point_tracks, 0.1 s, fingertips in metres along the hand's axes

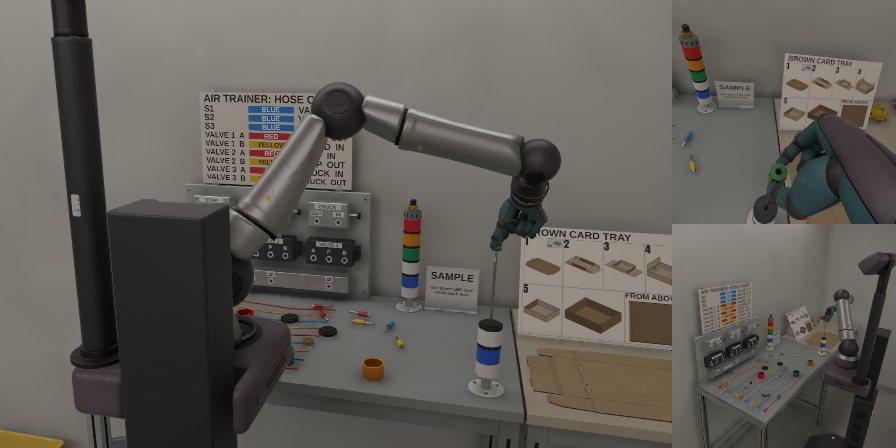R 332 33 1170, -34 81 47, 63 -18 76, 10, tips 15 27 124, 16 59 125, 6 44 69, -10 41 61, -21 40 55. Base. Camera 641, 1 -97 -24
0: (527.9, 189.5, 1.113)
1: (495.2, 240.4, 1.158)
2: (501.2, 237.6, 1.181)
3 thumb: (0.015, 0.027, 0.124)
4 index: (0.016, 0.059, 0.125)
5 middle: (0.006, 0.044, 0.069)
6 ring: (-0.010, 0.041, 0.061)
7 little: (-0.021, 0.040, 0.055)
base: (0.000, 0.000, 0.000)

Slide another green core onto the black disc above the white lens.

0: (526.0, 205.9, 1.120)
1: (494.7, 255.4, 1.169)
2: (498.8, 253.3, 1.185)
3 thumb: (0.015, 0.030, 0.123)
4 index: (0.017, 0.055, 0.124)
5 middle: (0.006, 0.044, 0.068)
6 ring: (-0.011, 0.041, 0.061)
